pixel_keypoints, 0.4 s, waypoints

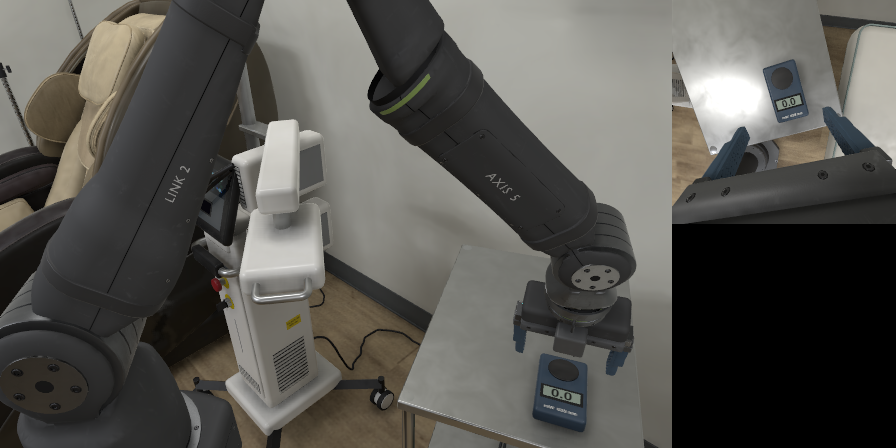R 306 172 633, 23 67 71, 89 15 -43, 100. Camera 1323, -8 -86 -50

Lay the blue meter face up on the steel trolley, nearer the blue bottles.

R734692643681726623767760639
